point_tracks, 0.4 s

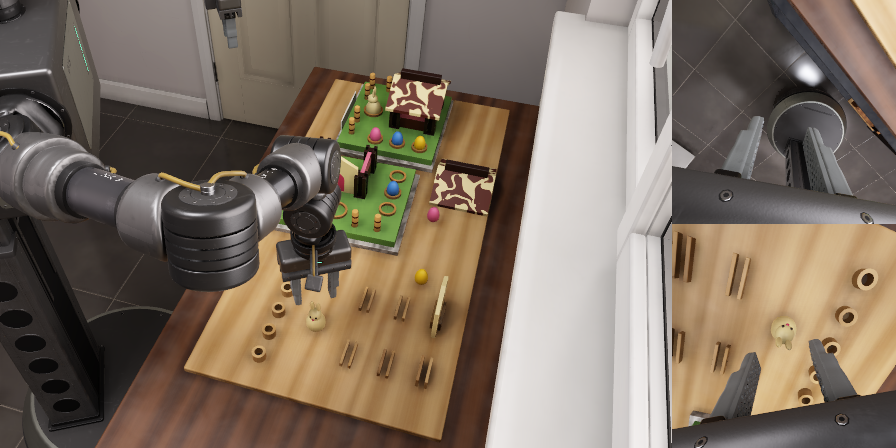R -35 115 1133, -1 68 73, -97 18 -18, 48. L -231 -411 1484, 0 69 73, 29 70 -66, 40. Camera 1006, 0 -69 -73
0: (312.6, 244.4, 1.046)
1: (333.6, 287.7, 1.139)
2: (293.9, 296.0, 1.127)
10: (223.2, -16.3, 1.397)
11: (232.0, 42.5, 1.464)
12: (227.0, 28.4, 1.504)

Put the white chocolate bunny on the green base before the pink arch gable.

0: (312.5, 248.2, 1.051)
1: (333.4, 291.1, 1.145)
2: (293.9, 299.3, 1.133)
10: (223.0, -16.3, 1.396)
11: (231.9, 42.6, 1.464)
12: (226.9, 28.5, 1.503)
